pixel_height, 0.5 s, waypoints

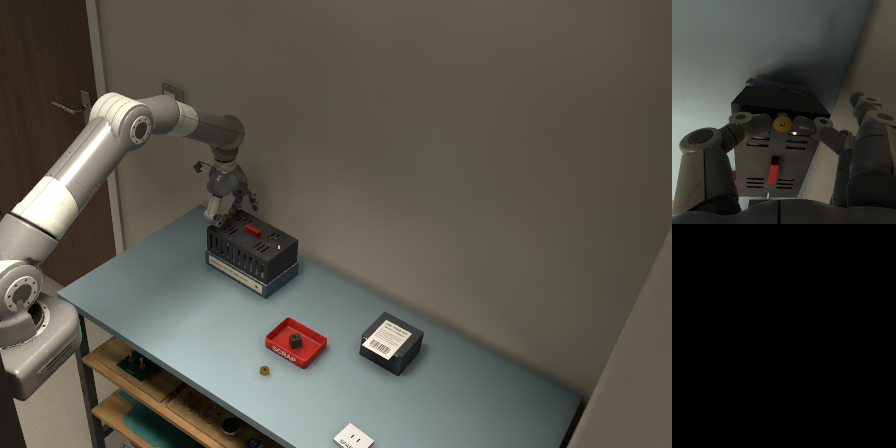R -204 1133 1576, 2 100 5, 50 -5 86, 24, tips 0 -26 158, 30 95 177, 0 21 160, -30 95 176. Base. Camera 1272, 5 58 81, 100 -9 0

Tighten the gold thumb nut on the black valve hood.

R226217139500385500507t500498500i500527483m500505500r500528482 B500500500
